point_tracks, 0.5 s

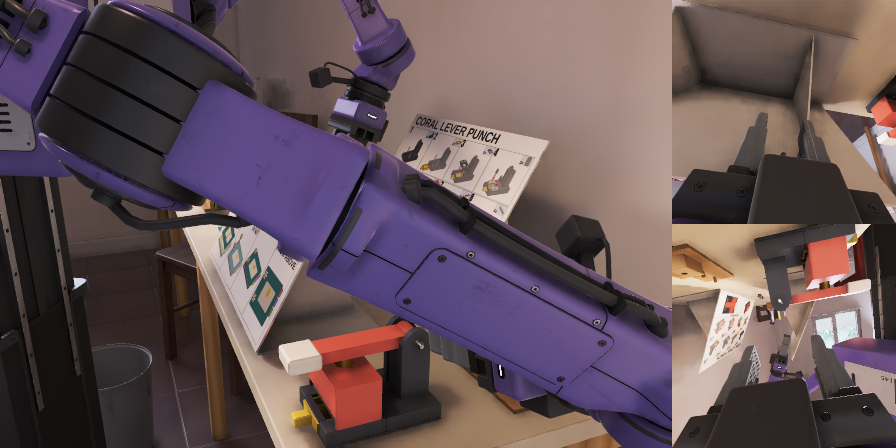R 127 99 527, -34 2 94, -93 12 -34, 60. L -4 -72 884, -37 92 14, 36 28 -89, 37. Base. Camera 1190, -1 -95 -30
0: (565.1, 354.8, 0.414)
1: (507.7, 322.0, 0.541)
2: (434.3, 337.7, 0.513)
10: (361.5, 104.3, 0.867)
11: (339.1, 181.0, 0.859)
12: (326.3, 173.4, 0.910)
base: (0.000, 0.000, 0.000)

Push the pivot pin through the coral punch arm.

done
